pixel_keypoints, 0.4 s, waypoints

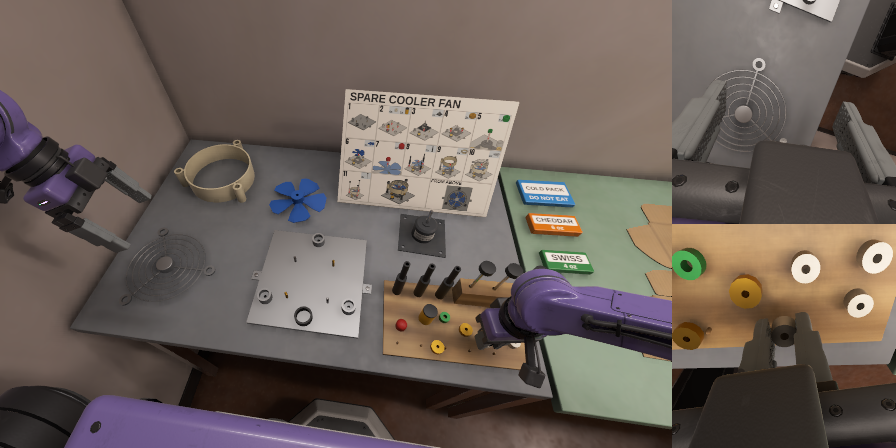R 308 236 613, 0 59 81, 100 -3 2, 21. L -348 -9 512, 38 54 75, 3 80 -59, 94. Base. Head 8 54. Camera 682, 0 -59 -81

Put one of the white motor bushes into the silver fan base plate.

R588625489564657492581658490 L218420503281533502306453502 B500500500
